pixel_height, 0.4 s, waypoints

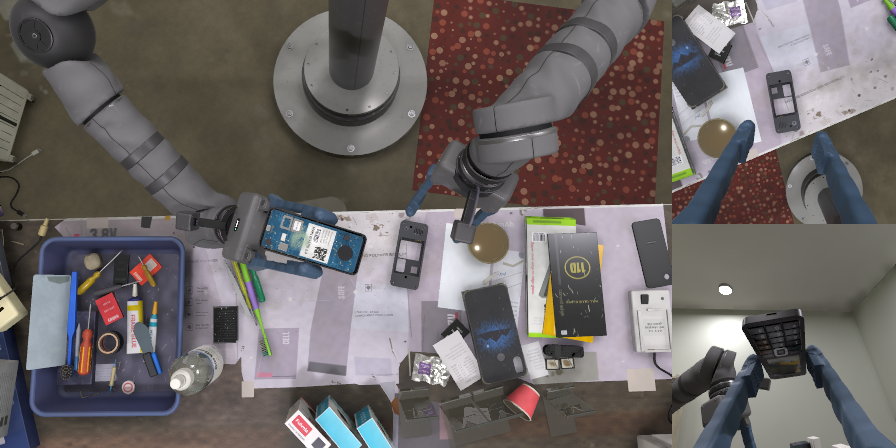R -20 593 48, 68 -71 -19, -27 0 -96, 50. L 169 749 99, -13 95 -27, -86 2 50, 68. Camera 901, 1 99 12, 100 -1 0

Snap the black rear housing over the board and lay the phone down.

R313241308500500500477 L415236044495461504500
